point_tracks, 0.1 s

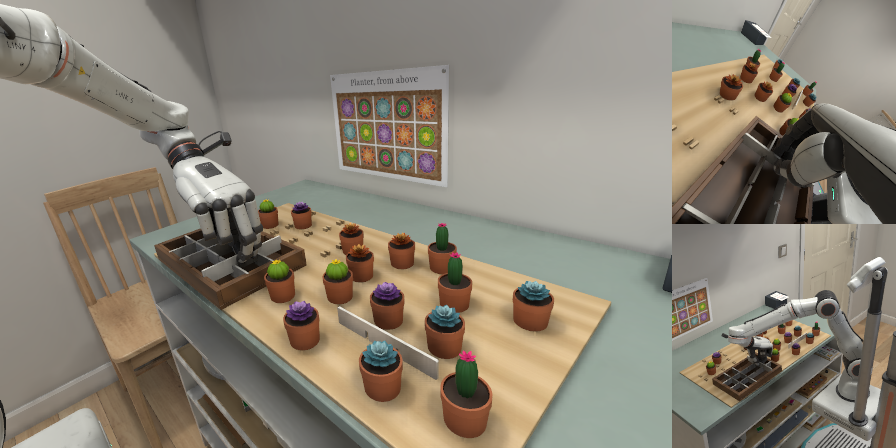R -180 52 729, 16 93 33, 72 12 -69, 0, tips 21 56 177, 33 77 178, 9 76 178, -14 60 80, -31 60 72. Base. Camera 375, -10 -92 -39
0: (226.5, 190.5, 0.690)
1: (239.4, 248.9, 0.736)
2: (245.0, 250.6, 0.723)
3: (0.021, 0.056, 0.177)
4: (0.033, 0.077, 0.178)
5: (0.009, 0.076, 0.178)
6: (-0.014, 0.060, 0.080)
7: (-0.031, 0.060, 0.072)
base: (0.000, 0.000, 0.000)

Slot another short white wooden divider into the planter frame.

0: (226.9, 193.0, 0.692)
1: (239.6, 251.0, 0.739)
2: (245.3, 252.8, 0.725)
3: (0.023, 0.072, 0.172)
4: (0.032, 0.071, 0.176)
5: (0.008, 0.069, 0.175)
6: (-0.014, 0.061, 0.080)
7: (-0.030, 0.059, 0.072)
